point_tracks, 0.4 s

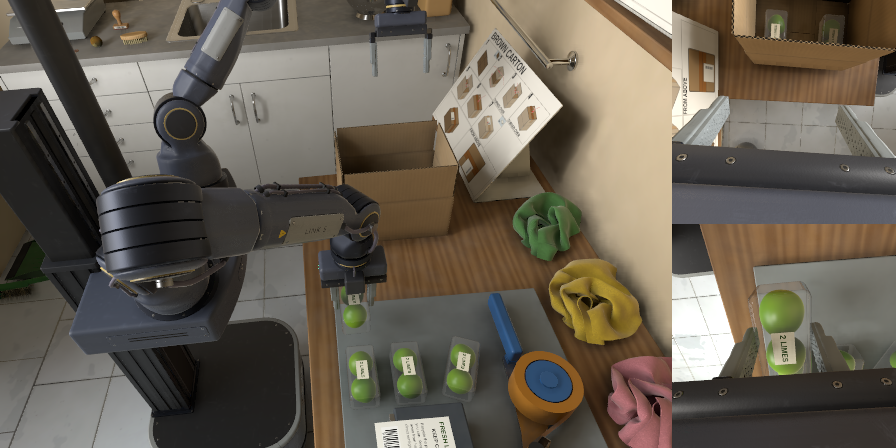R 32 140 839, 5 70 71, 100 -9 3, 52. L 151 -362 1063, 6 92 39, -100 8 -2, 110. Base. Camera 1657, -5 -71 -71
0: (351.2, 256.4, 0.754)
1: (333.2, 300.7, 0.838)
2: (371.7, 297.0, 0.839)
10: (399.2, 11.8, 1.016)
11: (372.1, 70.2, 1.062)
12: (427.3, 66.3, 1.064)
base: (0.000, 0.000, 0.000)

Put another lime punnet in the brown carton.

0: (361.4, 198.1, 0.727)
1: (343.2, 249.7, 0.811)
2: (379.7, 246.3, 0.813)
10: (399.5, 12.0, 1.017)
11: (372.4, 70.4, 1.062)
12: (427.5, 66.4, 1.065)
